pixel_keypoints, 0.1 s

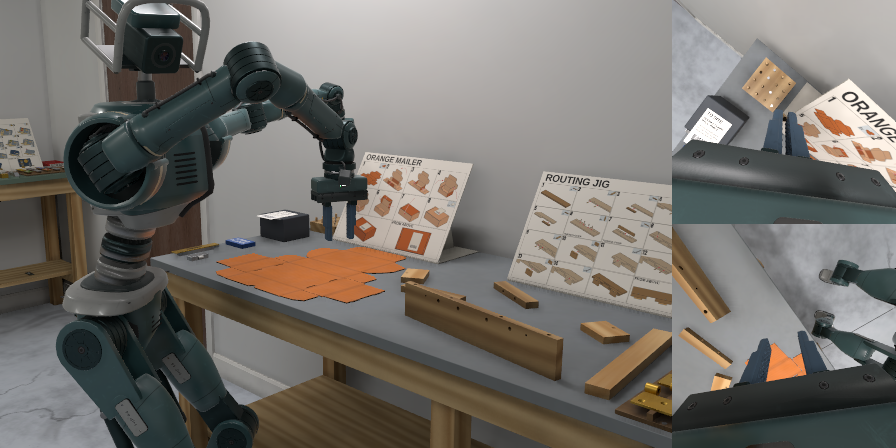R 7 21 1573, 0 98 21, -94 8 -34, 38. L 13 -217 2352, 13 85 51, 94 6 -34, 6. Base. Camera 542, -1 -98 -21

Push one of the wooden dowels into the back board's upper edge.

R502429500 L498345500506397501500396499 B540466517
